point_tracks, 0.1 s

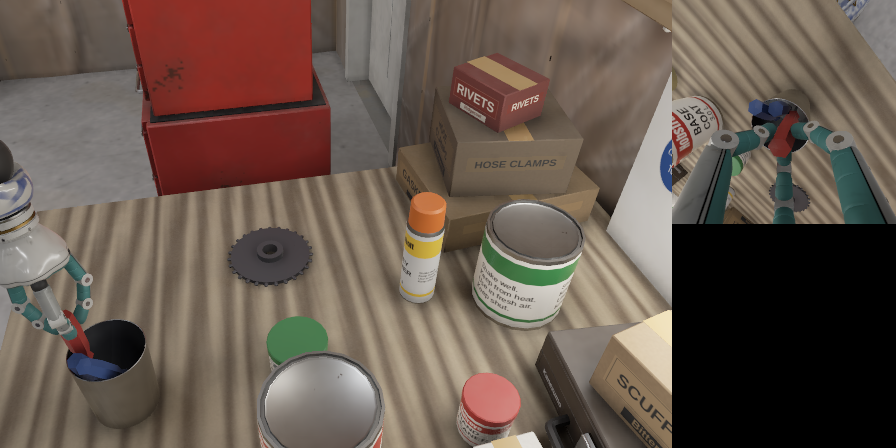R -362 133 786, 18 84 52, -46 -39 80, 18, tips 0 -17 146, 15 9 146, -14 8 146. Camera 815, 1 -76 -65
0: (25.3, 249.4, 0.724)
1: (67.2, 329.6, 0.771)
2: (64.5, 314.7, 0.801)
3: (0.000, -0.017, 0.146)
4: (0.015, 0.009, 0.146)
5: (-0.014, 0.008, 0.146)

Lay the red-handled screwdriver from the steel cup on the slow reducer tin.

0: (27.2, 249.8, 0.722)
1: (65.8, 328.5, 0.773)
2: (65.2, 319.1, 0.792)
3: (0.000, -0.004, 0.140)
4: (-0.004, -0.003, 0.135)
5: (0.004, -0.002, 0.134)
